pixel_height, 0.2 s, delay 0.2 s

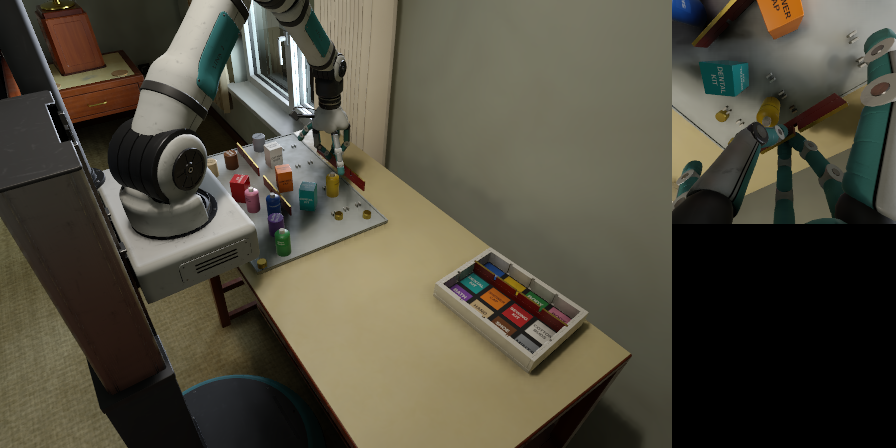R -15 671 1112, 1 100 -1, 85 0 53, 4, tips 0 -6 146, 111 -36 130, 7 10 145, -7 10 146, -111 -36 130. Base. Camera 799, 0 64 77, 100 0 0

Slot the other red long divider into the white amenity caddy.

R358171133498497499496t500512493i501500499m496492495r505492495l499500499 B500500500
